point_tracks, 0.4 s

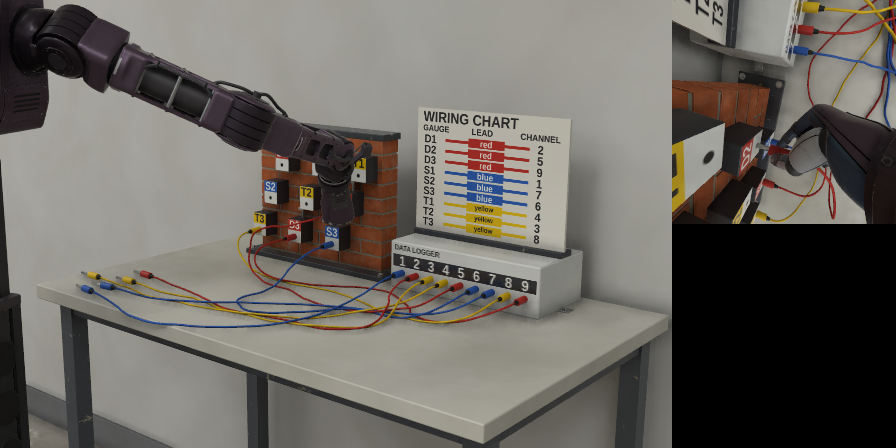R 1 -22 2033, -20 16 97, 30 95 -9, 2, tips 12 28 104, 13 48 105, 6 37 53, -9 36 47, -18 35 42. Base. Camera 561, 0 -98 -22
0: (348.0, 201.7, 1.917)
1: (333.8, 207.1, 2.034)
2: (337.0, 217.2, 2.032)
3: (0.012, 0.028, 0.104)
4: (0.013, 0.048, 0.105)
5: (0.006, 0.037, 0.053)
6: (-0.009, 0.036, 0.047)
7: (-0.018, 0.035, 0.042)
base: (0.000, 0.000, 0.000)

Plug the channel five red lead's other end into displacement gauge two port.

0: (351.6, 200.5, 1.926)
1: (337.6, 206.3, 2.043)
2: (340.5, 215.5, 2.041)
3: (0.016, 0.054, 0.093)
4: (0.018, 0.023, 0.093)
5: (0.005, 0.037, 0.053)
6: (-0.009, 0.036, 0.046)
